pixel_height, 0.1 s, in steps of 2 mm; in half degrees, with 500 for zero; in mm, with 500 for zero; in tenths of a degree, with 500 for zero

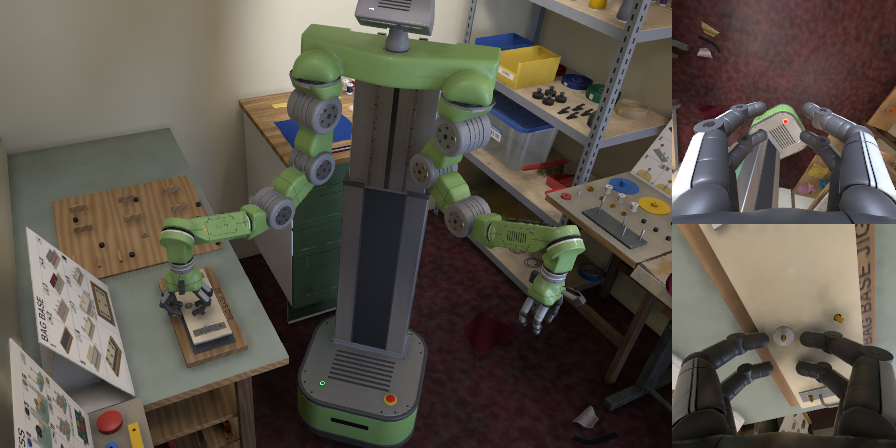R -348 1166 1138, 0 100 -6, 100 0 10, 28, tips 18 -21 130, 18 24 130, -18 21 131, -18 -20 131. L 560 1086 1068, 0 100 0, -72 0 -69, 40, tips 18 28 147, 18 -28 146, -18 -28 146, -18 28 146. Base. Camera 2031, 3 60 80, 100 -4 0

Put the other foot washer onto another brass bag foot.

R187309435500500500501t500500500i500501500m500500500r500500500 L536319472500500500501i500500500m500500500r500500500 B500500500
